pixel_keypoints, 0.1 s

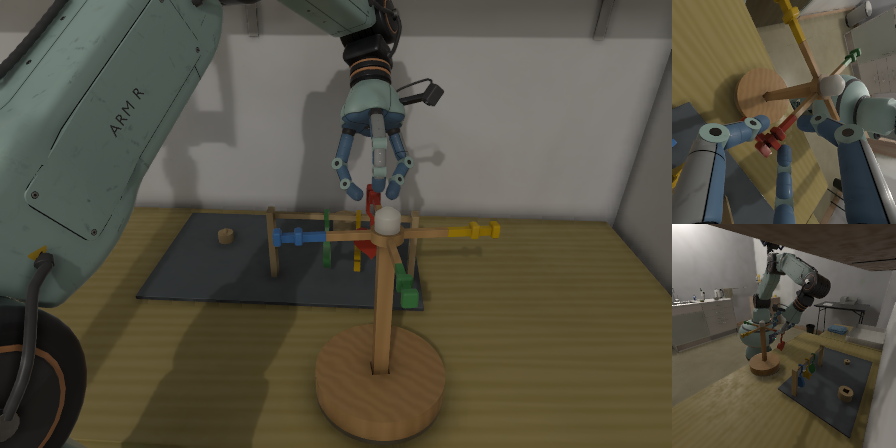R 55 -51 656, 3 98 -20, -84 -8 -53, 37, tips 0 -27 146, 22 13 146, -23 14 147. Base. Camera 550, 0 -87 -50

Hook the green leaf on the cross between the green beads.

R534323500556447502520440498t500500500i501500500m500501500
